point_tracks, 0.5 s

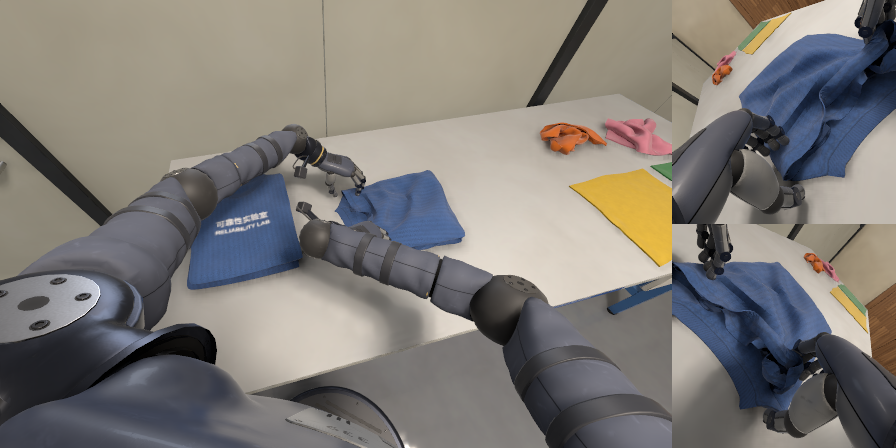R 73 63 693, 14 53 84, 81 -54 21, 53, tips 15 14 124, 21 81 125, 4 82 126, -13 81 122, -28 82 109. L 30 -96 816, 17 61 78, -98 10 14, 53, tips 15 -13 124, 21 -80 125, 4 -83 126, -13 -81 122, -27 -83 109. Base. Head 25 52. Camera 1417, 0 -61 -79
0: (360.5, 223.0, 0.593)
1: (351.9, 255.9, 0.686)
2: (374.6, 239.9, 0.701)
3: (0.015, 0.014, 0.124)
4: (0.021, 0.081, 0.125)
5: (0.004, 0.082, 0.126)
6: (-0.013, 0.081, 0.122)
7: (-0.028, 0.082, 0.109)
10: (338.5, 159.8, 0.723)
11: (333.0, 192.6, 0.821)
12: (357.1, 189.8, 0.811)
13: (0.015, -0.013, 0.124)
14: (0.021, -0.080, 0.125)
15: (0.004, -0.083, 0.126)
16: (-0.013, -0.081, 0.122)
17: (-0.027, -0.083, 0.109)
base: (0.000, 0.000, 0.000)
head: (0.435, 0.909)

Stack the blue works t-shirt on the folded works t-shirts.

0: (357.4, 225.4, 0.595)
1: (350.1, 257.3, 0.689)
2: (372.4, 241.2, 0.703)
3: (0.015, 0.013, 0.124)
4: (0.021, 0.080, 0.125)
5: (0.004, 0.080, 0.125)
7: (-0.028, 0.083, 0.109)
10: (336.4, 161.7, 0.727)
11: (332.0, 194.1, 0.826)
12: (355.7, 191.1, 0.814)
15: (0.004, -0.081, 0.125)
17: (-0.027, -0.082, 0.109)
head: (0.433, 0.909)
